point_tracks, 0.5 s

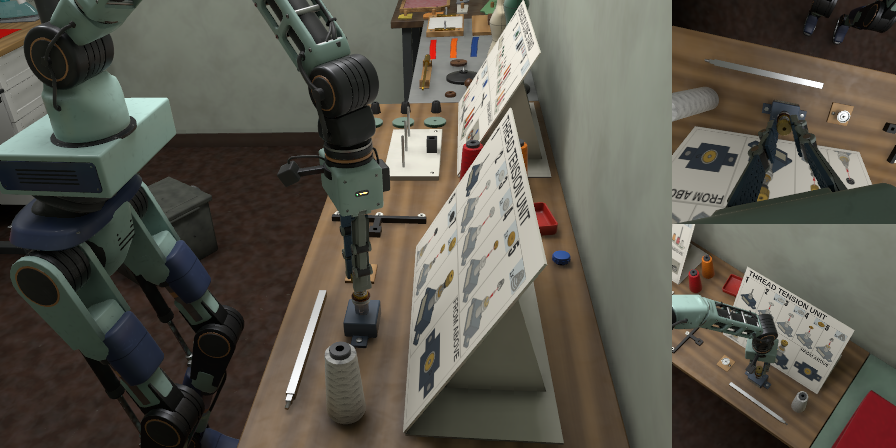R 32 68 948, 8 85 51, -29 -47 83, 23. Base. Camera 654, -8 -85 -52
0: (351.1, 197.9, 0.887)
1: (361.4, 277.9, 0.930)
2: (352.1, 262.0, 0.966)
base: (0.000, 0.000, 0.000)

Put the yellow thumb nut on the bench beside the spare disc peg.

0: (350.7, 197.1, 0.886)
1: (367.4, 269.5, 0.945)
2: (344.5, 268.7, 0.951)
